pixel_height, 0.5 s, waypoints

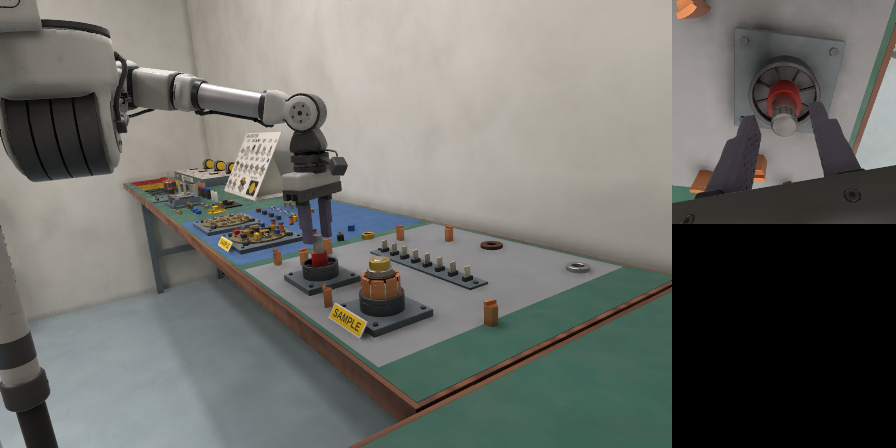R -53 211 831, 0 100 1, -64 1 -77, 40. Base. Camera 305, -2 23 97, 100 8 0

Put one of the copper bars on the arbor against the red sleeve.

R294211129499510501494
